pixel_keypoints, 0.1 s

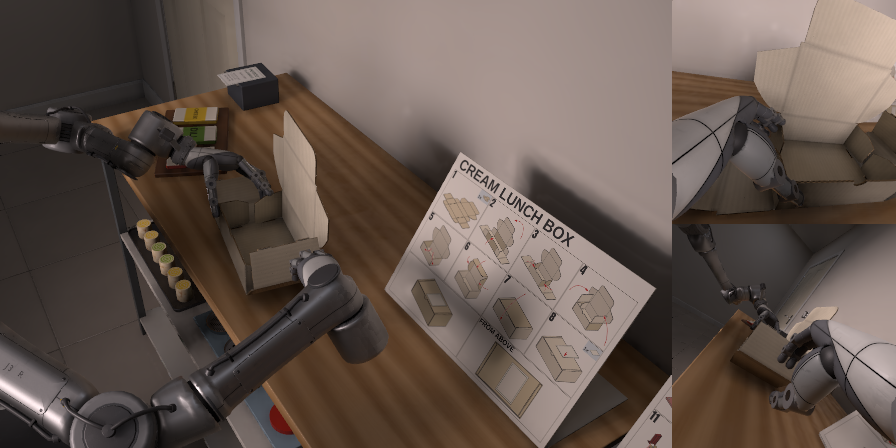R -53 117 1214, -19 31 93, -25 -93 26, 44, tips 14 20 134, 25 81 135, 7 81 135, -11 81 131. L -199 -48 1467, 41 90 -13, -86 34 -38, 101, tips 9 5 134, 27 -113 135, 6 -111 135, -11 -108 131. Base. Camera 920, 0 -80 -60

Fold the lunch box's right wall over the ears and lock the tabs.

R485586506476631508467583504t500500500i500500500m500500500r500500500 L383389501380479502429453501t500499500i498503501m500499501r500500500 B500500500
